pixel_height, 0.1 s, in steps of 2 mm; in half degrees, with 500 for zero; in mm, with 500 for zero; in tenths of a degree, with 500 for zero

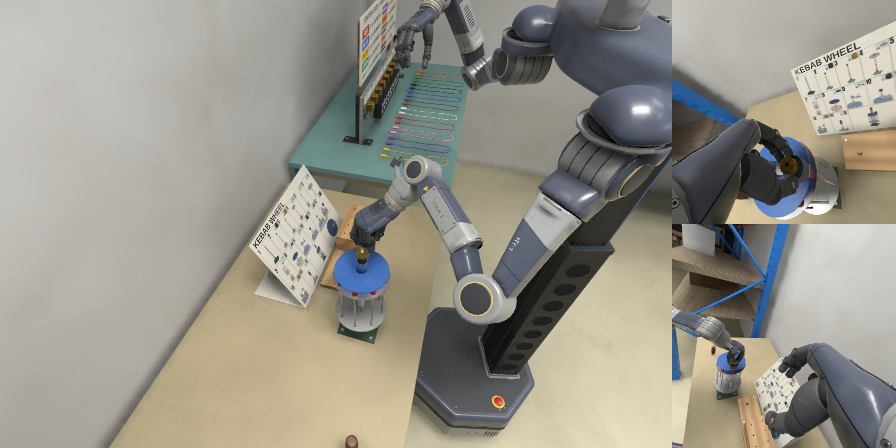R 201 381 993, -3 91 -42, -82 -26 -50, 56, tips 15 11 124, 24 82 125, 7 82 126, -10 40 66, -21 39 60. L 63 700 646, 0 100 1, 98 0 19, 26, tips 15 -26 125, 24 -66 126, 7 -66 126, -10 -40 66, -21 -39 59. Base. Camera 1753, -3 71 71, 100 4 0

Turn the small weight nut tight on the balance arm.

R414062686500500500500t500500500i500500500m500500500r500500499l500500500 L368237526500500500492t500495499i500503500m500503500r500500500l500500500
